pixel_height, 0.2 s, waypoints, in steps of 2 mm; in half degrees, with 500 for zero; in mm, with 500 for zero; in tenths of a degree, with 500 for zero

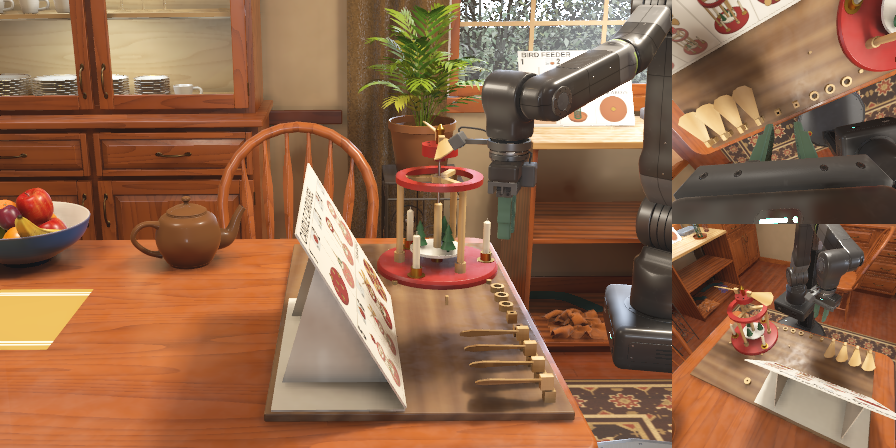R 280 422 1342, 1 100 0, 35 -1 94, 28. Base. Camera 1382, 0 29 96, 100 1 0

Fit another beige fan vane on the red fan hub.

R514259459500481501500 B500500500
